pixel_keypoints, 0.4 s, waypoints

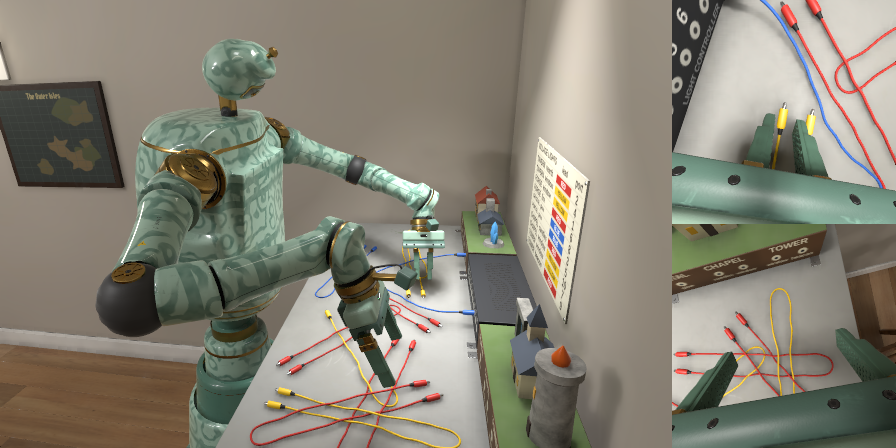R 90 214 736, 41 88 25, -21 36 -91, 110. L 240 140 1226, 0 100 -7, -99 0 12, 21. Base. Camera 641, -5 -93 -36

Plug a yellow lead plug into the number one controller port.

R524601500 L584532510578596510592597511 B500500500
